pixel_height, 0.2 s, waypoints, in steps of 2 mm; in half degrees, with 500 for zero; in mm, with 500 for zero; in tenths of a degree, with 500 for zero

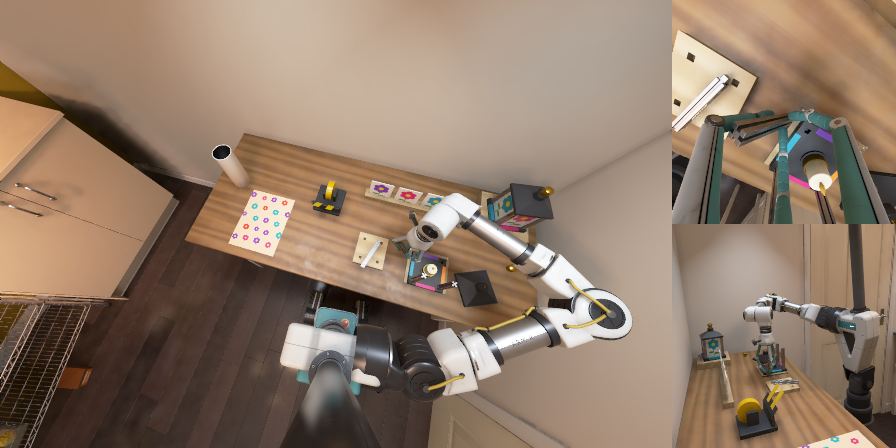R 269 855 219, -1 100 0, 97 1 -26, 23, tips 0 -24 199, 14 6 201, -13 6 201. Base. Camera 1746, 0 93 36, 100 1 0

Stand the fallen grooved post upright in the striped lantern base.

R408251444500500500498t500501500i499500500m501500500 B500501500
